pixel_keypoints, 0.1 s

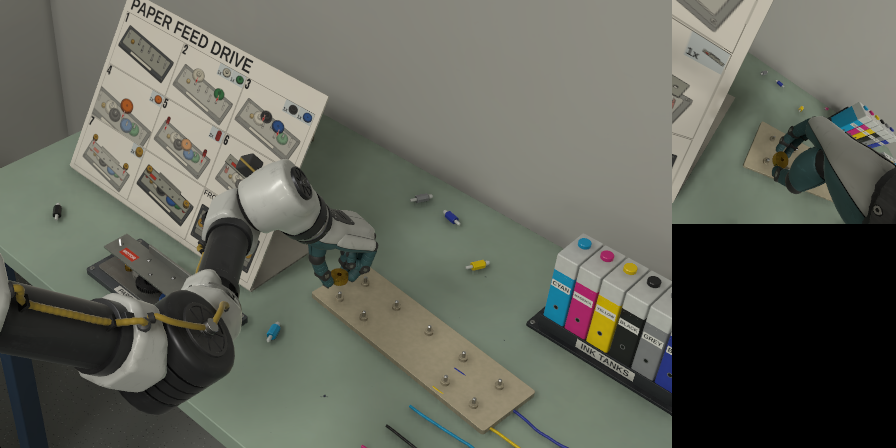R 3 69 1464, -2 76 65, 82 -35 44, 19, tips 15 30 124, 23 64 125, 6 64 125, -10 41 57, -22 41 51. Base. Camera 1042, 5 -77 -63

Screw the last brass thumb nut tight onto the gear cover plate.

R467456491459564493472552490t501511497i499494498m500495498r499501500l500500500 B500500500
